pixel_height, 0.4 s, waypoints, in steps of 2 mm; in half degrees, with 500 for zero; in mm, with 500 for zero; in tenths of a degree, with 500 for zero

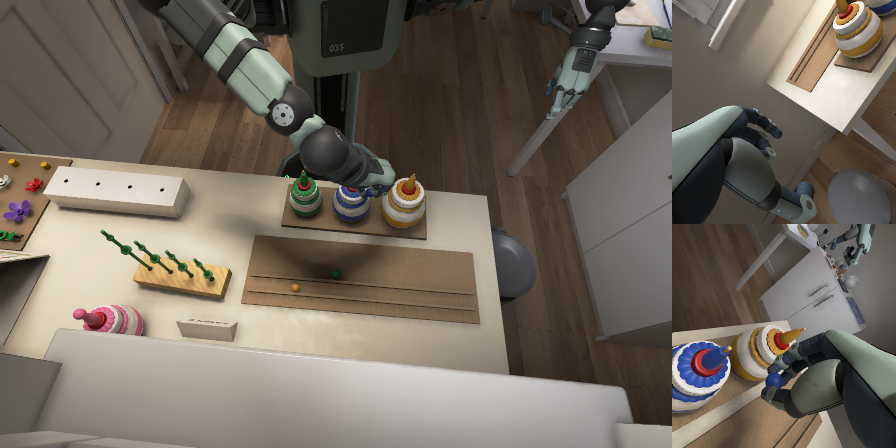R 79 565 370, 1 100 0, 93 -1 36, 10, tips 13 27 104, 20 50 105, 4 49 104, -9 36 47. L 453 517 557, 0 100 0, 27 0 96, 38, tips 13 -5 95, 13 -74 96, 5 -37 62, -8 -34 55. Base. Camera 1478, 2 88 47, 100 -2 0

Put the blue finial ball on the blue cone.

R356163469501500499490t501509498i499494498m500497499r500500500 L546105481500500500501t500500500i500500501m500500500r500500500 B500500500
